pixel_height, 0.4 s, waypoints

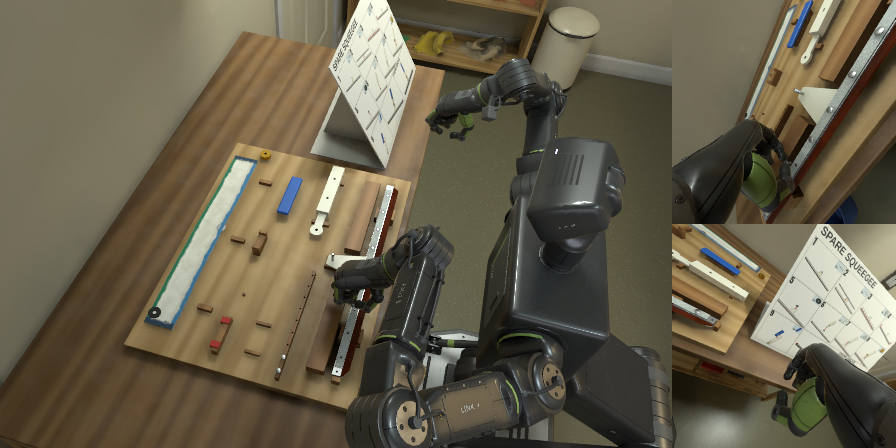R 290 856 923, -1 100 -1, -89 0 46, 7, tips 17 31 106, 18 63 108, 6 43 74, -10 40 66, -22 39 60. L 61 891 485, -15 93 -34, 89 -3 -46, 0, tips 17 -35 106, 19 -54 108, 7 -45 66, -10 -41 59, -22 -41 53. Base. Camera 945, 3 79 61, 100 -4 0

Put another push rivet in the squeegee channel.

R445136089500500500501t500500500i500500500m500500500r500500500l500500499 L352309048500500500501t500498499i500503498m500500500r500500500l500500500 B500500500
